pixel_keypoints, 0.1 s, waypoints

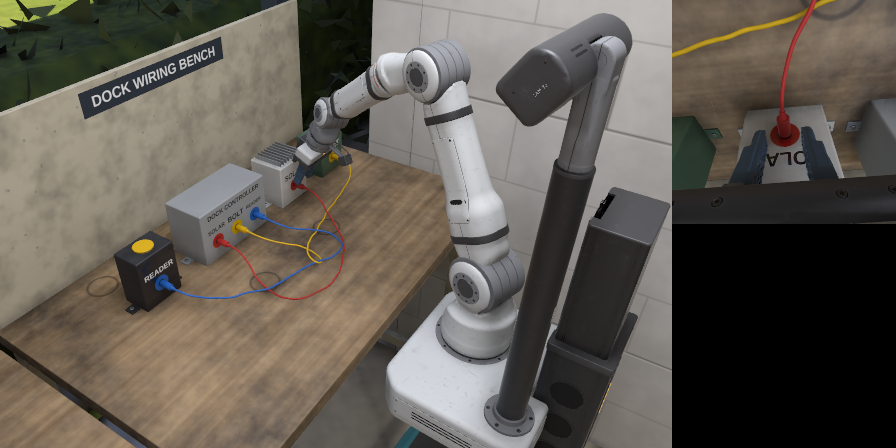R -86 -124 1536, -34 60 72, -56 49 -67, 34. Camera 1761, -1 -81 -58

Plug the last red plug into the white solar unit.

R485369486477410488463425484
